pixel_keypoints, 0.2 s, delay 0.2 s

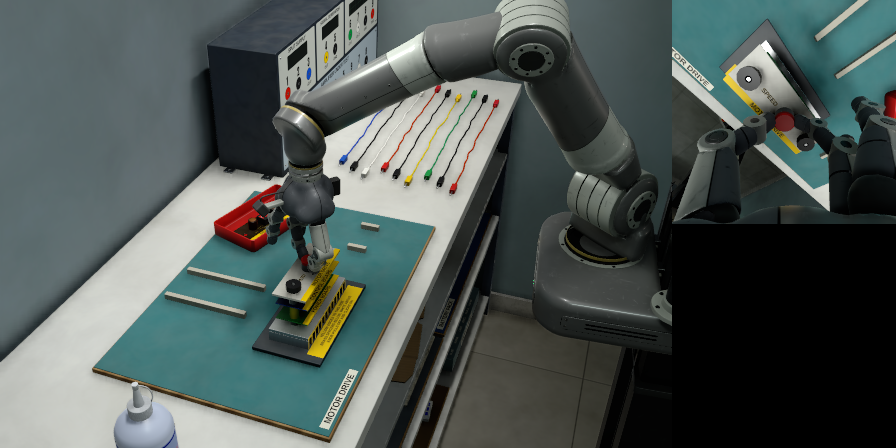R -51 61 1427, 0 83 55, -48 -48 73, 21, tips 0 -23 174, 30 96 176, 0 22 177, -30 96 176. Base. Camera 992, -1 -83 -55

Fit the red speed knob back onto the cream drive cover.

R470477507475563510469552503t500526489i500499500m500460479r500499500 B500500500
